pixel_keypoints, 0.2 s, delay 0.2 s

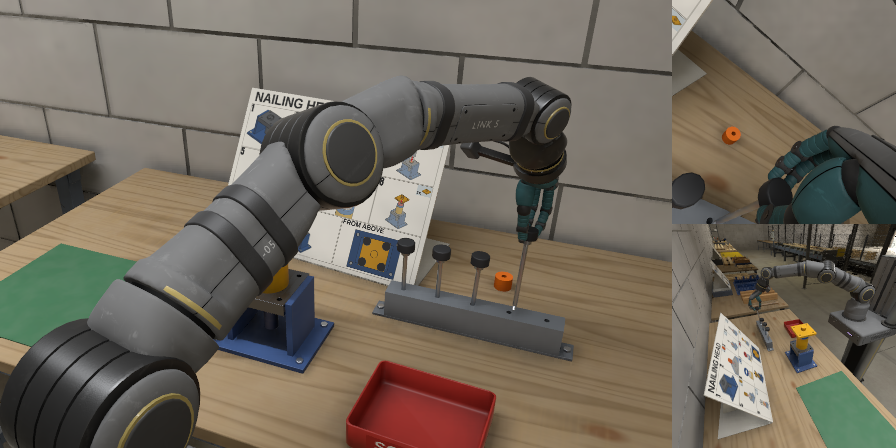R 273 10 880, -8 92 38, 61 -26 75, 20, tips 12 22 104, 20 54 105, 5 56 105. Base. Camera 605, 0 -88 -47

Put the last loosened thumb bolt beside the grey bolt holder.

R701391505680515511686507498t501513497i499495499m501492497
